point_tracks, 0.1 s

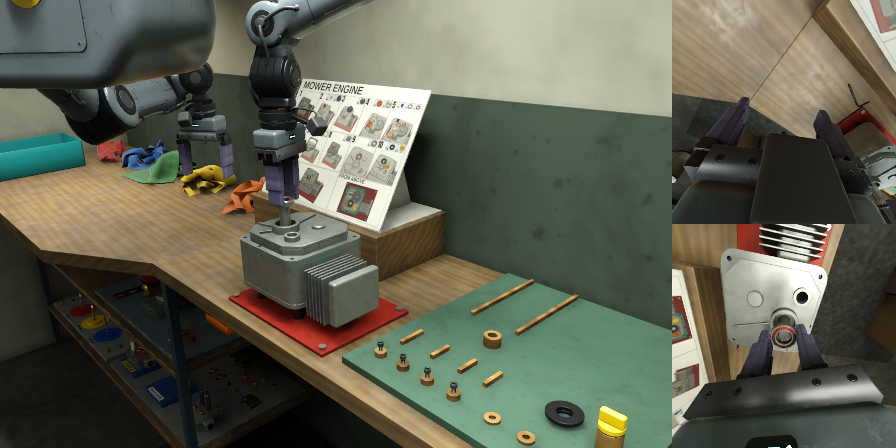R -93 -51 1041, 4 94 34, -48 31 -82, 35. L -291 -121 1325, 4 94 34, 94 8 -34, 94. Base. Camera 521, -4 -94 -34
0: (278.3, 127.5, 1.000)
1: (291.3, 190.4, 1.064)
2: (274.1, 198.9, 1.018)
10: (200.3, 116.6, 1.284)
11: (228.5, 171.0, 1.306)
12: (185.1, 168.3, 1.344)
base: (0.000, 0.000, 0.000)

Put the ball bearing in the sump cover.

0: (278.7, 133.9, 1.004)
1: (286.4, 198.9, 1.053)
2: (280.2, 202.1, 1.037)
10: (200.3, 116.7, 1.284)
11: (228.6, 171.1, 1.305)
12: (185.1, 168.4, 1.344)
